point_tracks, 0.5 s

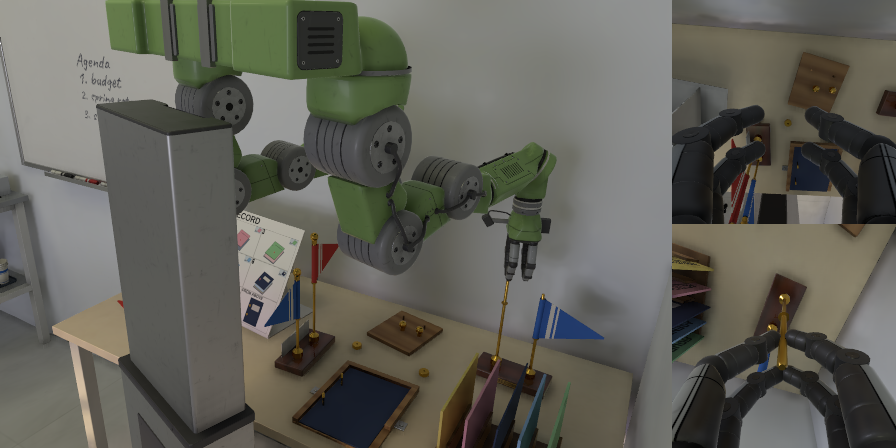R 408 111 1232, -1 93 36, 18 -35 92, 2, tips 18 -9 147, 18 9 147, -18 4 146, -18 -7 146. L 116 -38 1427, -2 93 36, 88 19 -44, 34, tips 18 25 147, 18 -25 146, -18 -25 146, -18 25 146. Base. Camera 815, 2 -93 -36
0: (523.4, 222.6, 1.189)
1: (516.9, 274.6, 1.222)
2: (515.6, 270.4, 1.242)
3: (0.018, -0.009, 0.147)
4: (0.018, 0.009, 0.147)
5: (-0.018, 0.004, 0.146)
6: (-0.018, -0.007, 0.146)
10: (381.7, 163.7, 1.383)
11: (389.1, 210.2, 1.415)
12: (370.0, 206.5, 1.439)
13: (0.018, 0.025, 0.147)
14: (0.018, -0.025, 0.146)
15: (-0.018, -0.025, 0.146)
16: (-0.018, 0.025, 0.146)
base: (0.000, 0.000, 0.000)

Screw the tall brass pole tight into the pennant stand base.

0: (522.9, 224.7, 1.185)
1: (515.0, 276.4, 1.219)
2: (517.1, 273.0, 1.235)
3: (0.019, 0.000, 0.143)
4: (0.016, -0.004, 0.141)
5: (-0.018, -0.006, 0.141)
6: (-0.018, 0.003, 0.141)
10: (381.5, 163.6, 1.383)
11: (389.0, 210.1, 1.415)
12: (369.8, 206.5, 1.439)
14: (0.018, -0.025, 0.147)
15: (-0.018, -0.025, 0.147)
16: (-0.018, 0.025, 0.147)
